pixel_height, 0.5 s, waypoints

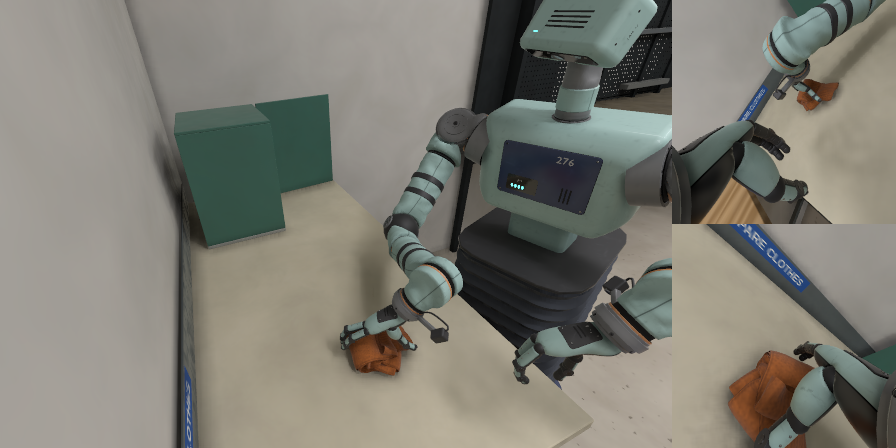R 62 567 436, -1 100 0, -100 -1 7, 81, tips 13 -31 89, 18 110 90, 3 111 91. L 291 457 302, -5 100 0, 100 5 -6, 40, tips 13 -13 105, 18 -66 105, 3 -66 105. Base. Camera 590, -2 51 86, 100 4 0

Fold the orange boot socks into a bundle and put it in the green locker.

R377356002500500500500t500500500i500500500m500500500 L540372134500500500499t500501500i500499500 B500500500
